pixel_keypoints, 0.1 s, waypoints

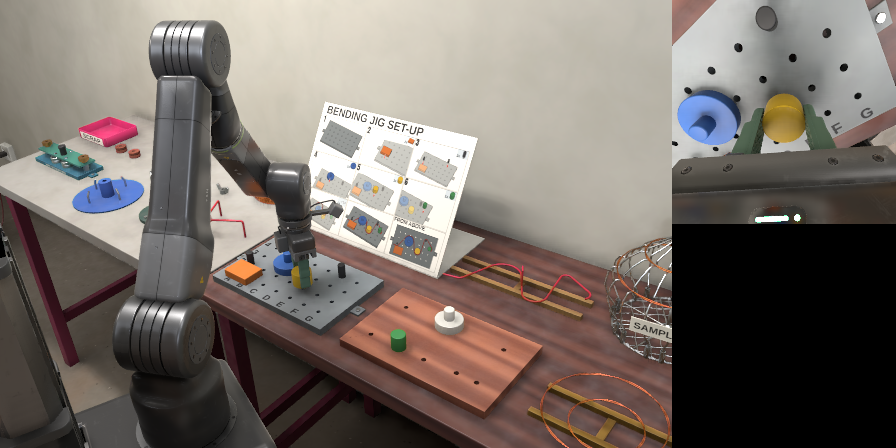R -73 110 1477, 7 86 50, 32 46 -83, 41. Base. Camera 881, -8 -86 -50

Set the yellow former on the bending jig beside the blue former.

R459509503462571500469590506 B500500500
